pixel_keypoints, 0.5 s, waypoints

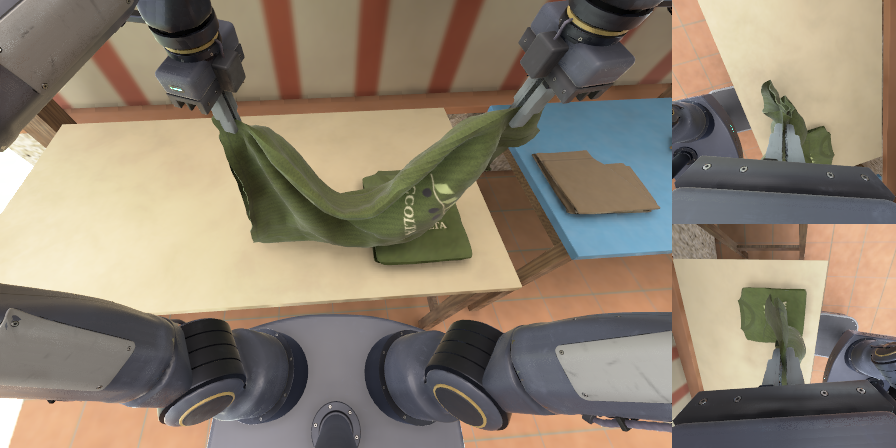R 271 -163 399, -1 40 92, 20 90 -39, 6. L -165 -161 424, -1 39 92, 29 -88 37, 4. Base. Camera 732, 0 -52 -86

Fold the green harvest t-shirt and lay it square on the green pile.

R781163405692300437701324432 L271187333341316384335339377 B500500500
